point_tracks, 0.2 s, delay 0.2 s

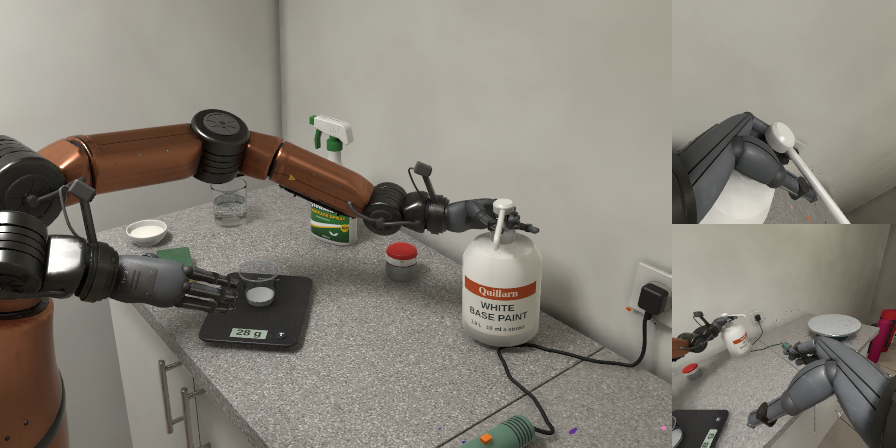R -168 67 833, 33 15 93, 92 18 -36, 81, tips 13 -11 103, 18 88 105, 3 89 105, -11 90 102. L 285 -3 1079, 63 29 -72, -78 19 -60, 28, tips 10 8 104, 17 -31 95, 4 -33 92, -11 -87 102. Camera 1575, 1 -89 -45
0: (136.6, 269.7, 0.722)
1: (162.0, 269.4, 0.851)
2: (232.1, 286.9, 0.815)
3: (0.013, -0.011, 0.103)
4: (0.018, 0.088, 0.105)
5: (0.003, 0.089, 0.105)
6: (-0.011, 0.090, 0.102)
10: (458.5, 200.7, 1.166)
11: (507.0, 223.6, 1.065)
12: (525.8, 218.0, 1.094)
13: (0.010, 0.008, 0.104)
14: (0.017, -0.031, 0.095)
15: (0.004, -0.033, 0.092)
16: (-0.011, -0.087, 0.102)

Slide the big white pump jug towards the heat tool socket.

0: (133.8, 269.2, 0.721)
1: (159.7, 268.9, 0.850)
2: (229.9, 286.3, 0.814)
4: (0.018, 0.089, 0.105)
6: (-0.011, 0.089, 0.102)
10: (465.6, 195.9, 1.166)
11: (514.3, 219.1, 1.065)
12: (532.8, 213.7, 1.093)
13: (0.013, 0.008, 0.105)
15: (0.005, -0.034, 0.092)
16: (-0.011, -0.086, 0.102)
